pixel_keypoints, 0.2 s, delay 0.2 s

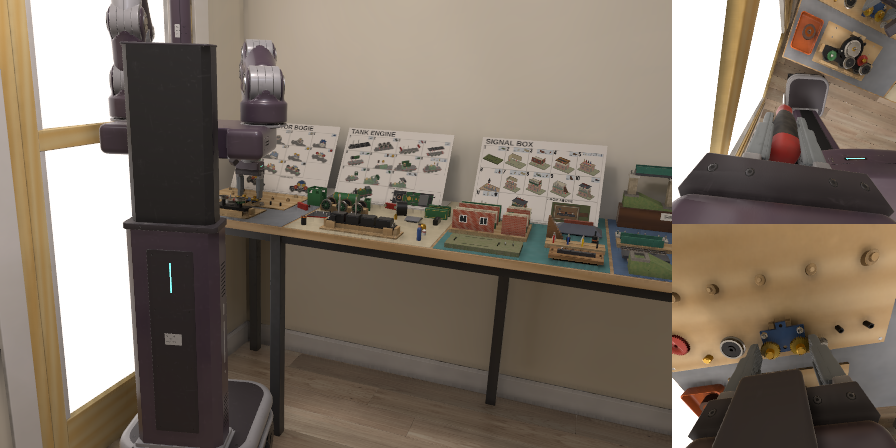R -316 -111 2202, -3 96 26, 93 13 -35, 68. L -607 -378 1913, -3 97 25, 98 8 -21, 30. Base. Camera 507, 3 -97 -26

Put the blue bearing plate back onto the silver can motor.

R414405500409453496418455504 L308264500316322500304322499 B500500500
